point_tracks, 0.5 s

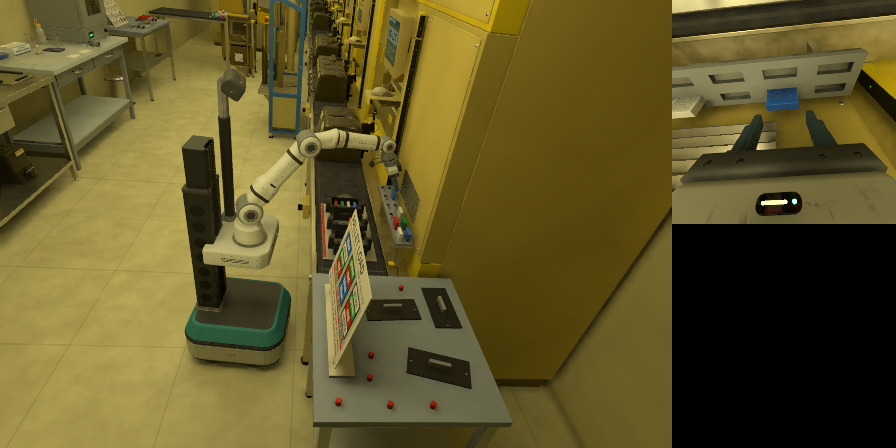R 292 -190 1912, 27 78 56, -6 -57 82, 62. Base. Camera 1048, 10 -82 -56
0: (389.9, 163.3, 1.844)
1: (396.0, 188.6, 1.878)
2: (392.9, 180.5, 1.945)
base: (0.000, 0.000, 0.000)

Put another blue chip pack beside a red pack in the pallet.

0: (388.6, 170.3, 1.864)
1: (394.7, 195.3, 1.898)
2: (391.7, 187.0, 1.965)
